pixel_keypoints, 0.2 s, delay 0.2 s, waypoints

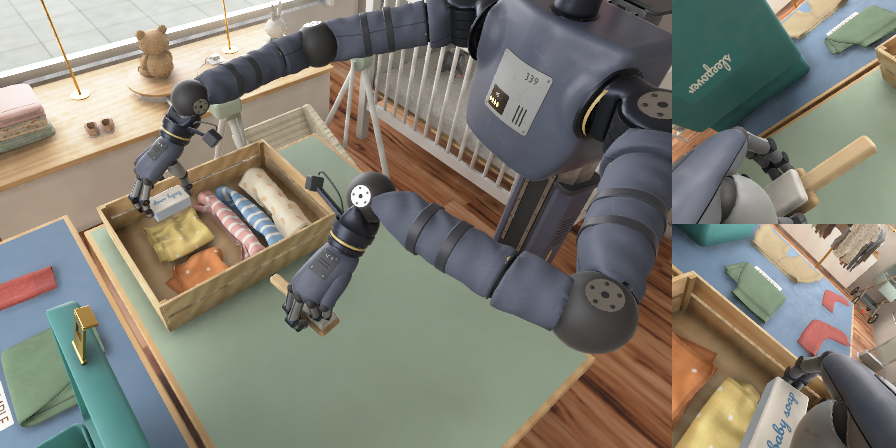R -353 -49 979, -4 69 72, -74 46 -48, 75, tips 15 0 124, 23 90 125, 7 90 125, -10 43 55, -22 42 50. L -39 140 767, -3 69 72, 71 -50 50, 38, tips 15 -20 124, 24 -72 126, 6 -72 125, -10 -43 56, -22 -42 51. Base. Camera 1604, 3 -69 -72

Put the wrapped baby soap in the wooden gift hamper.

R320408515351461510315487518t501514501i500494501m500494500r500500500l500500500 L475569521485623514466647524t501488498i499506499m500506498r500500500l500500500 B500500500
